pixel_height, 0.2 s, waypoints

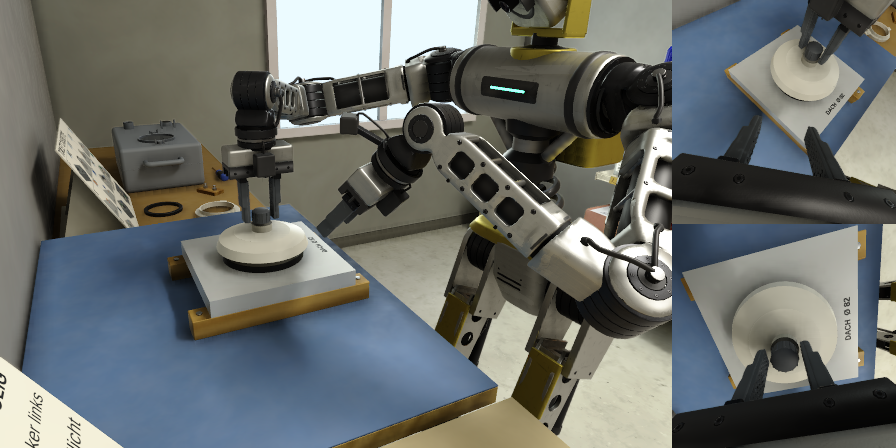R -130 314 829, 0 100 0, 90 0 44, 41. L 5 280 708, -57 74 34, 52 0 86, 54. Base. Camera 457, 0 37 93, 100 -1 0

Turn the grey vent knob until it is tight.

R260212143500396500500 L336219178 B500500500
